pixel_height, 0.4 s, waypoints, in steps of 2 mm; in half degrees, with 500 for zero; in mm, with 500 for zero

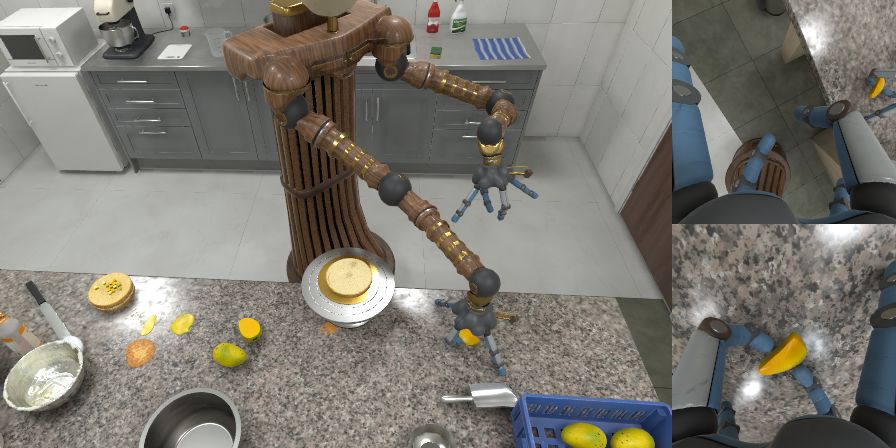R 356 1262 735, -1 100 0, -87 0 -50, 46, tips 0 -33 162, 146 0 157, 0 33 163, -145 0 159. L 494 1060 1094, 17 94 -30, 21 -34 -92, 46, tips 0 33 179, 146 0 158, 0 -33 179, -146 0 158. Camera 2132, -3 71 71, 100 5 0

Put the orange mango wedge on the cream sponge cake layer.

R466336435500500500487t500507500i501500499m500492500r498500498 L494211536500500500499t500500500i500500500m500500500r500500500
